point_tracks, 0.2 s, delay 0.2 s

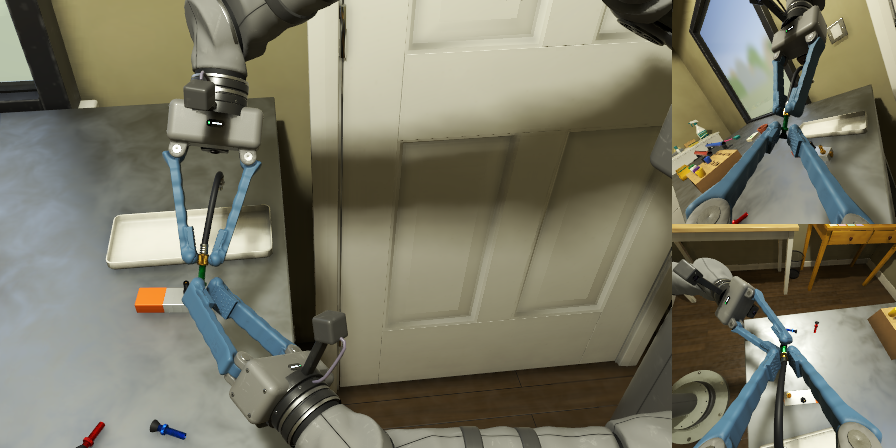R -145 32 719, -9 100 -1, -98 -9 -16, 10. L -141 77 712, -64 -58 50, 58 6 81, 12. Camera 671, 0 -73 -68
0: (213.2, 143.1, 0.720)
1: (216.9, 253.1, 0.722)
2: (188.8, 250.7, 0.717)
10: (270.7, 370.6, 0.652)
11: (215.7, 293.9, 0.725)
12: (194.0, 294.7, 0.699)

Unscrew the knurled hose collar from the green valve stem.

0: (212.6, 142.4, 0.720)
1: (221.4, 252.7, 0.722)
2: (183.9, 249.7, 0.716)
10: (270.8, 371.5, 0.652)
11: (211.8, 295.1, 0.721)
12: (198.1, 295.7, 0.704)
